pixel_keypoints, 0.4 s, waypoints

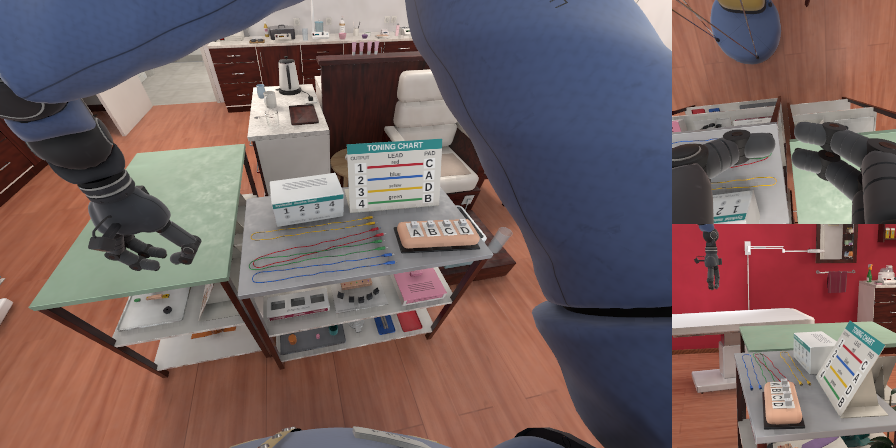R -337 76 510, 0 70 71, -100 1 -1, 17, tips 0 -21 158, 15 19 160, -15 19 160. Base. Camera 745, 0 -70 -71

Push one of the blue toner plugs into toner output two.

R390488645412546617400542626t500501500i500500500m500500500 B500500500
